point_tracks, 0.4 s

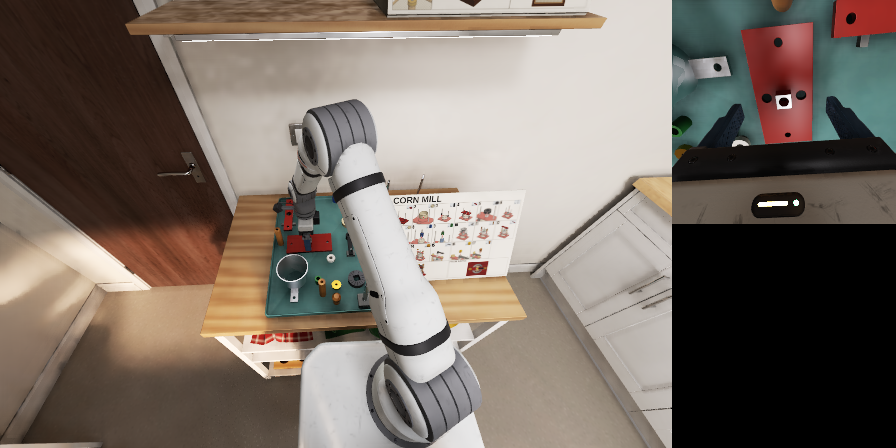R -100 42 910, 0 64 77, -6 -77 64, 98. Base. Head -2 50. Camera 1638, 0 -65 -76
0: (304.4, 212.3, 0.818)
1: (307.2, 248.0, 0.872)
2: (307.5, 222.2, 0.947)
base: (0.000, 0.000, 0.000)
head: (-0.037, 0.867)

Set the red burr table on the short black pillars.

0: (305.5, 218.0, 0.839)
1: (308.1, 252.6, 0.893)
2: (308.4, 227.0, 0.969)
